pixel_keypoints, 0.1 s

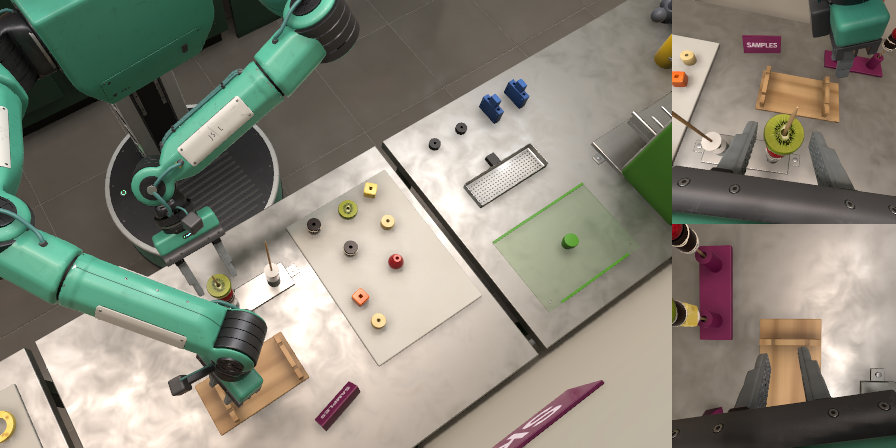R -199 290 985, -27 57 77, -69 -68 26, 30. L -218 99 1008, 38 82 43, -84 50 -22, 55. Base. Camera 1936, 2 -39 -92

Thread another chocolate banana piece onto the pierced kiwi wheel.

R395706500 L344474511358572510394540510 B500500500
